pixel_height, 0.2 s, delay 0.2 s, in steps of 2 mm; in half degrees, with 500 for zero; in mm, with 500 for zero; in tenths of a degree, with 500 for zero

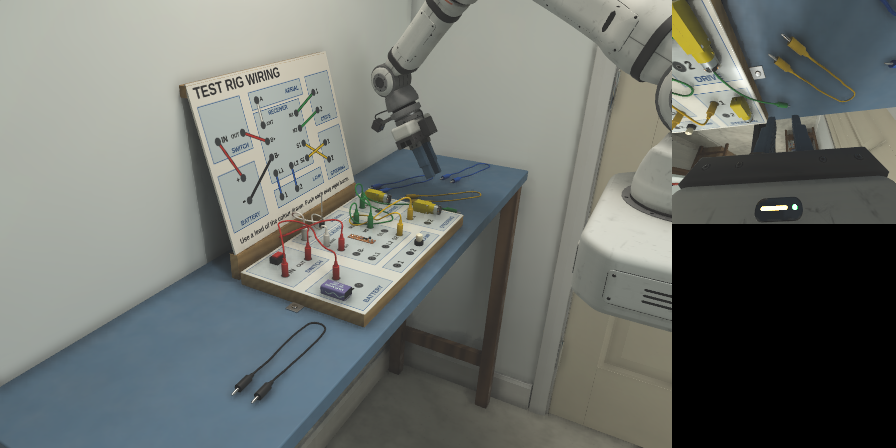R 215 433 1200, 42 86 -29, 56 0 83, 22. Base. Camera 1346, 0 43 90, 100 0 0

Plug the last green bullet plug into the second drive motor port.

R431175449498500498500 B500500500
